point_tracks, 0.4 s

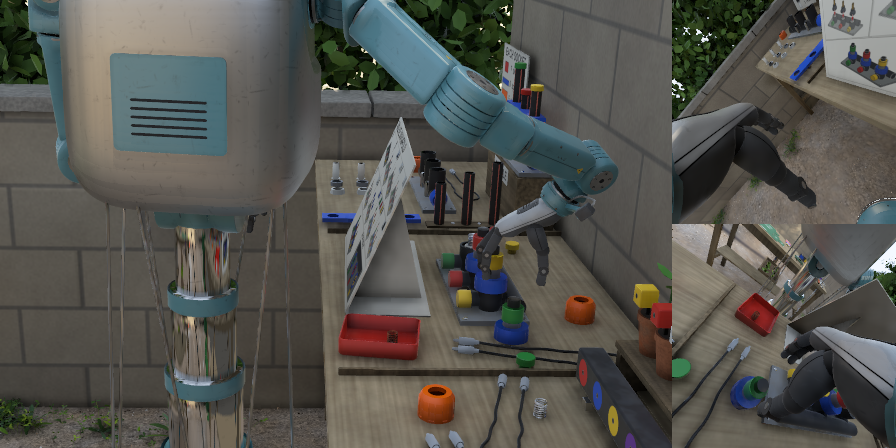R 301 86 1565, -3 95 31, -96 -12 27, 75, tips 15 1 125, 22 92 126, 4 92 126. L -165 -12 1898, -2 95 31, -13 30 -94, 96, tips 15 12 123, 21 -106 124, 4 -106 125. Base. Camera 670, 2 -95 -31
0: (519.0, 205.9, 1.527)
1: (541.2, 277.3, 1.552)
2: (484.5, 269.9, 1.578)
3: (0.015, 0.001, 0.125)
4: (0.022, 0.092, 0.126)
5: (0.004, 0.092, 0.126)
10: (254.3, 160.5, 1.861)
11: (248.4, 225.9, 1.843)
12: (260.2, 209.2, 1.953)
13: (0.015, 0.012, 0.123)
14: (0.021, -0.106, 0.124)
15: (0.004, -0.106, 0.125)
base: (0.000, 0.000, 0.000)

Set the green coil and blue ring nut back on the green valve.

0: (521.3, 210.7, 1.524)
1: (543.8, 282.5, 1.547)
2: (487.0, 274.8, 1.575)
3: (0.015, 0.002, 0.125)
4: (0.021, 0.092, 0.126)
10: (254.3, 160.4, 1.862)
11: (248.4, 225.8, 1.844)
12: (260.2, 209.1, 1.953)
